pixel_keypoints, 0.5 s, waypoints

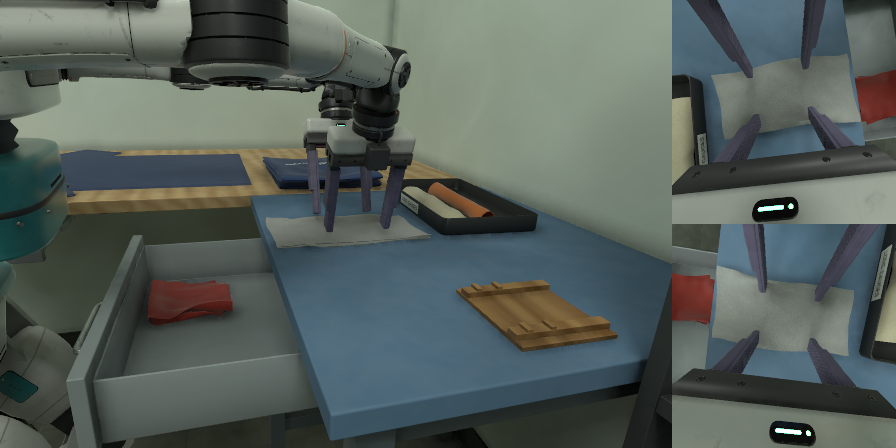R 37 -5 762, -11 82 56, 96 -5 26, 91. L 12 -34 851, 6 100 -2, -97 5 -26, 88. Base. Camera 1087, 3 -95 -31

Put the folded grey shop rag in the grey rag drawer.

R532417509491511509551505508 L502394506479487506532483506 B500500500
